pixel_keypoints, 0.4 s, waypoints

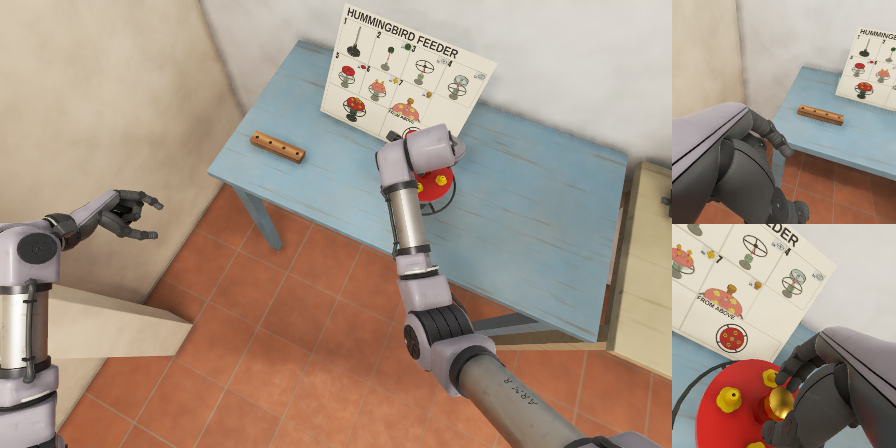R 220 -143 779, -1 37 93, 64 -72 28, 39, tips 14 19 124, 23 73 125, 5 74 126, -12 42 60, -27 39 55. L -380 -7 676, 62 28 73, 14 88 -46, 31, tips 15 -15 125, 23 -79 126, 5 -43 74, -11 -40 66, -27 -38 59. Base. Camera 855, 0 -36 -93

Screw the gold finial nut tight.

R605364500593424499587396501t501501500i500500500m500500500r500499506l500499504 L249465500316512498318475502t500500500i500501500m500500500r500500500l500500500
